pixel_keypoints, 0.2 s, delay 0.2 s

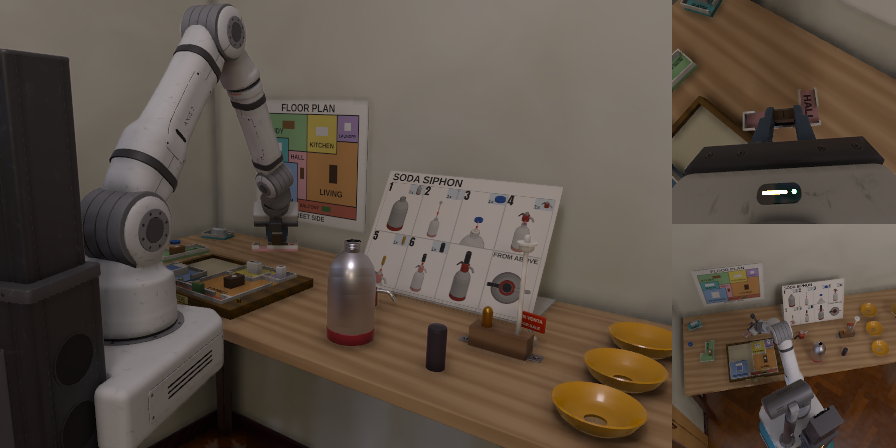R -156 34 1429, -6 62 79, 100 0 7, 27. Base. Camera 422, 2 -98 -21

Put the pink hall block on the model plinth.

R419474484409518480417517483
